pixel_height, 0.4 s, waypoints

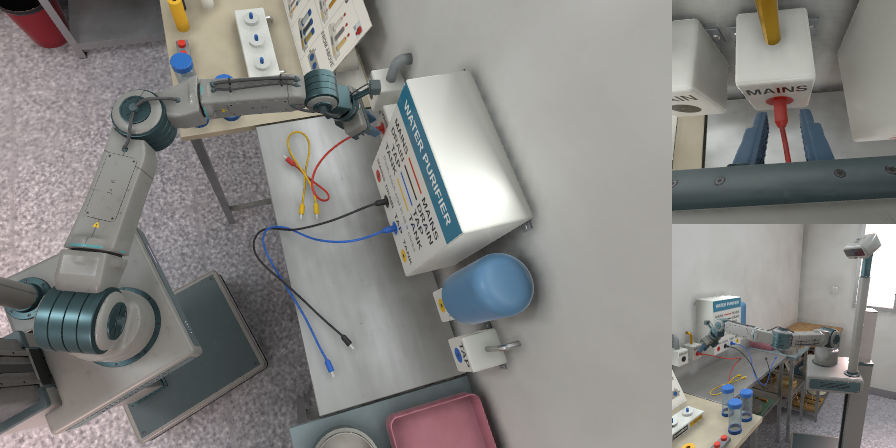R 178 846 564, 64 75 16, 25 0 -97, 31. Base. Camera 1033, 9 94 33, 99 -10 0

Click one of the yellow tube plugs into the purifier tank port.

R330110279500500500500 B500500501
